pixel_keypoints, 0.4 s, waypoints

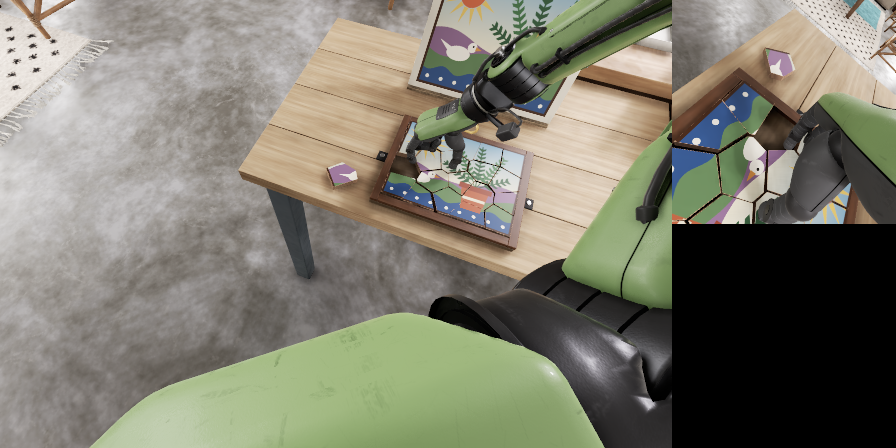R 193 -126 657, 17 49 85, -94 -18 29, 42, tips 15 8 125, 15 85 125, 7 44 74, -10 40 66. Base. Head -17 64. Camera 576, 0 -43 -90

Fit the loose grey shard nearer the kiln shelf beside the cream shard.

R603334503614408501579401503t500500500i500499500m500500500r500500500 B500500500 E500500
